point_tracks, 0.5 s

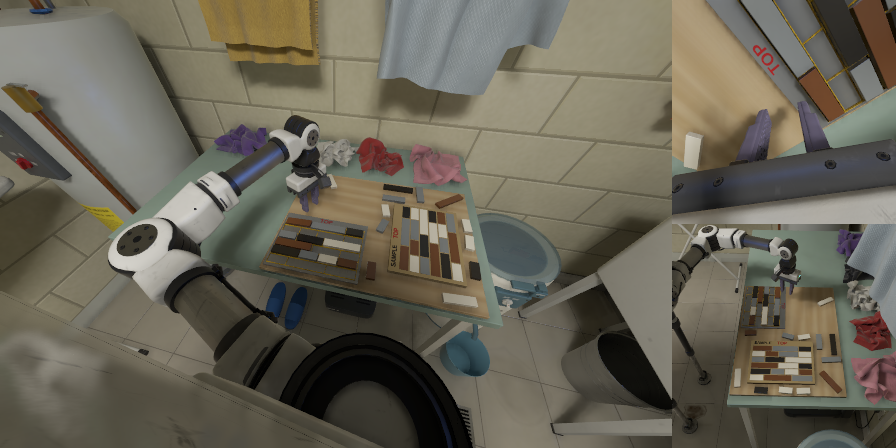R -78 -61 682, 0 66 75, -62 59 -52, 32. Base. Camera 1325, 0 -66 -76
0: (305.4, 169.9, 0.592)
1: (315.0, 198.3, 0.696)
2: (303.3, 207.7, 0.669)
base: (0.000, 0.000, 0.000)

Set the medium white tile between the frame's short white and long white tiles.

0: (321.1, 148.4, 0.664)
1: (329.5, 178.2, 0.763)
2: (316.0, 183.3, 0.746)
